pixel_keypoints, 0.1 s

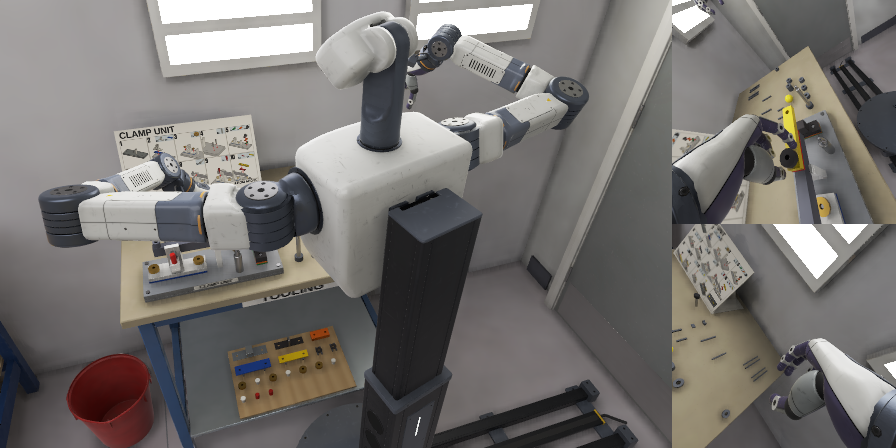R 191 -353 1430, -1 77 64, -68 -47 56, 36, tips 15 21 124, 24 72 125, 6 72 125, -10 40 66, -22 39 59. L -321 -1 1332, 0 77 63, -84 34 -42, 6, tips -4 -32 124, 32 -63 125, 7 -44 72, -10 -41 65, -21 -40 59. Base. Camera 1015, 2 -77 -63

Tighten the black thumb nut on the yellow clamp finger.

R569256500573322498557310502t500499500m500500500l500500500 L373443500374501498387495502t514509500i487492500m500500500r500500499l500500500 B500500500
